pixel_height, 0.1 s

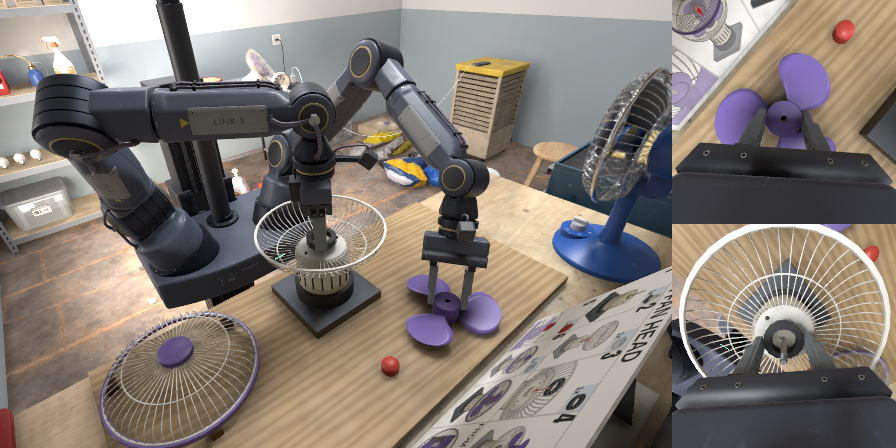R -43 390 548, 1 100 0, 4 0 -100, 55. L 186 510 490, -12 90 -42, -96 0 26, 47. Base. Camera 565, -2 56 83, 100 4 0

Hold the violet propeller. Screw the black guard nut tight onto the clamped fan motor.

R319233171500500500490 L446298055500500500490 B500500500
